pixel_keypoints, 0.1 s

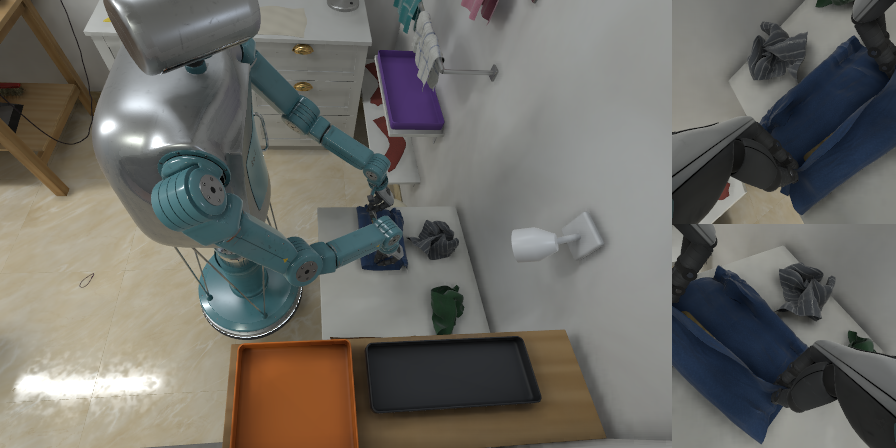R 143 120 1165, -46 47 75, 89 18 42, 0, tips 14 41 125, 21 51 126, 4 51 125. L 131 -50 1264, -46 47 75, -89 -18 -42, 0, tips 14 -37 125, 22 -47 125, 4 -48 125. Base. Camera 1079, 8 -51 -86

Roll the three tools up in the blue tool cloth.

R563529500538551500546552503t501491500i500511500m500511500 L553451500532477500539480503t501505499i499487501m500486500 B500500500
